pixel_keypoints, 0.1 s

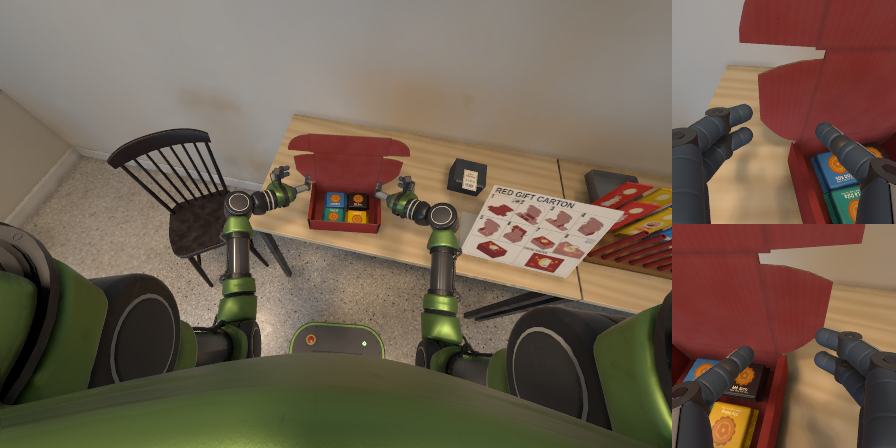R 179 -130 856, -14 -58 80, 99 -14 6, 54, tips 0 -36 146, 12 36 147, -12 35 146. L -130 -162 860, 30 -62 73, 95 29 -14, 56, tips 0 37 145, 12 -36 147, -12 -36 147. Base. Camera 1694, 0 -45 -90

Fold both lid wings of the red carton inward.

R575465505547436495572430497t500498500i500500500m500502500 L443455500t500500500i500500500m500499500 B500500500
